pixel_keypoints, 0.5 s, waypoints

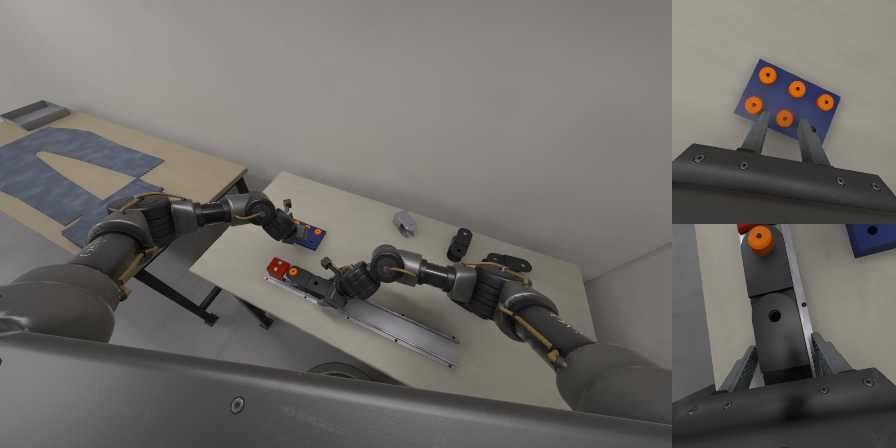R -29 219 730, -45 37 81, 42 -72 56, 74. L -143 40 847, 10 18 98, 97 18 -14, 40. Base. Camera 745, 0 -62 -79

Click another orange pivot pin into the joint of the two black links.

R508590500484618500496580500 L455509532471518528456514527
